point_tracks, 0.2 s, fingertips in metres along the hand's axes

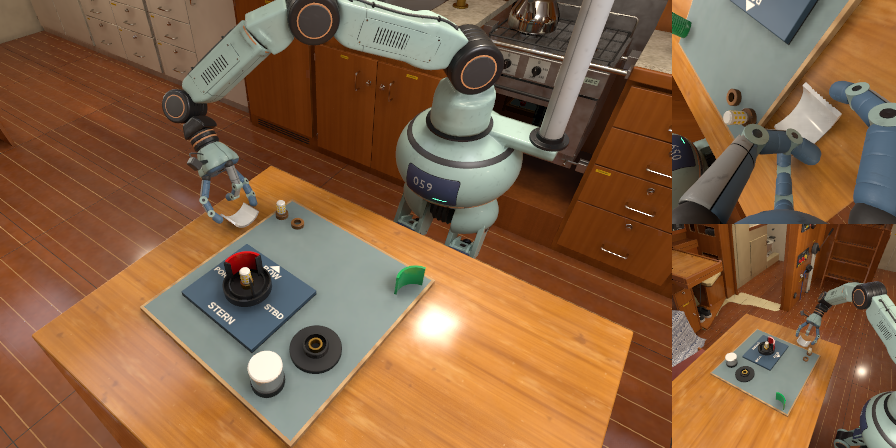R -215 -43 1022, 48 87 7, -60 27 75, 79, tips 0 27 109, 50 29 147, -50 29 147. Base. Camera 713, 0 -73 -68
0: (213.8, 157.3, 1.013)
1: (250.4, 197.2, 0.985)
2: (231.0, 210.4, 1.059)
3 thumb: (0.000, 0.027, 0.109)
4 index: (0.050, 0.029, 0.147)
5 middle: (-0.050, 0.029, 0.147)
base: (0.000, 0.000, 0.000)

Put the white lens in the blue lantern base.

0: (213.9, 157.6, 1.014)
1: (250.4, 197.5, 0.986)
2: (230.9, 210.7, 1.060)
3 thumb: (0.000, 0.026, 0.109)
